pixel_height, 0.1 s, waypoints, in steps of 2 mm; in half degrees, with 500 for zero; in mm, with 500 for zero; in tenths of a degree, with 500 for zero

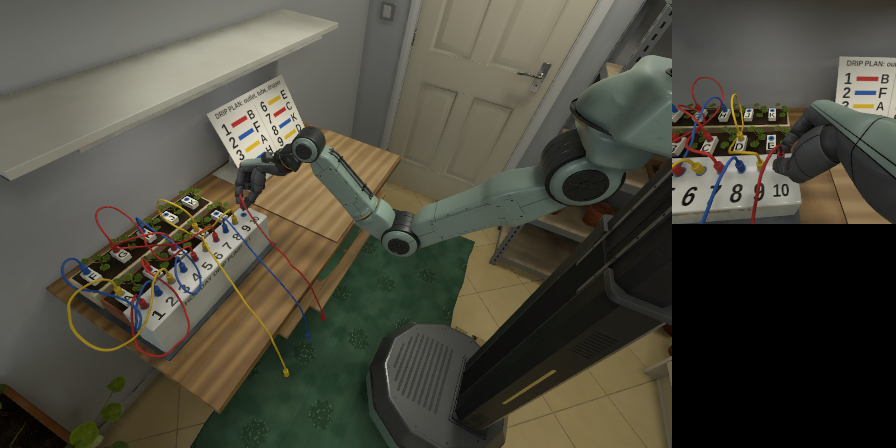R -206 628 676, -36 85 -38, -67 5 74, 1, tips 19 42 149, 21 69 150, 9 54 76, -13 51 68. Base. Camera 1613, 6 72 69, 100 -9 0

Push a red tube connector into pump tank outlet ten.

R242203487500501501499t502512496i502488496m500500500r500500500 B501500500
